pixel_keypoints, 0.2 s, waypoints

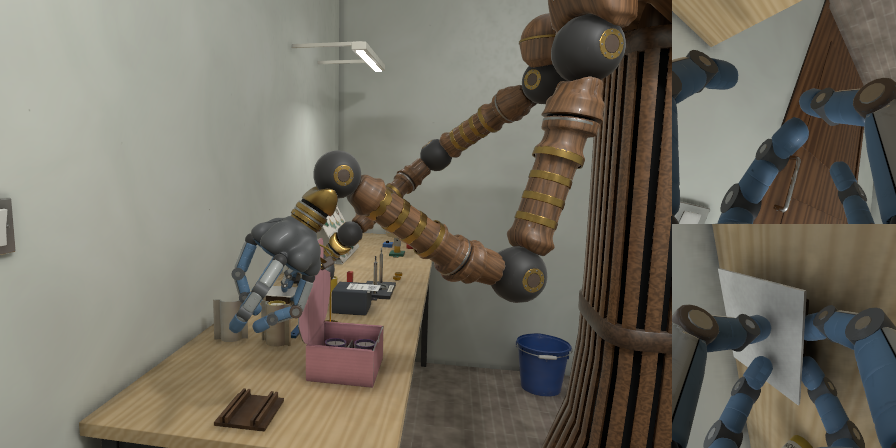R -147 226 1779, -68 69 25, 34 60 -72, 39, tips 0 -29 179, 29 0 179, 0 30 179, -30 0 179. L -155 149 889, -56 83 -4, 83 56 7, 0, tips 0 33 179, 65 0 179, 0 13 156, -85 0 179. Base. Camera 514, 0 -99 -14

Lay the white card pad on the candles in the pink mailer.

R480563500453591498458606502t500503500i496500500m500496500r504500500 L448542500414636500402624500t500500500i500500500m500500500r500500500 B500500500
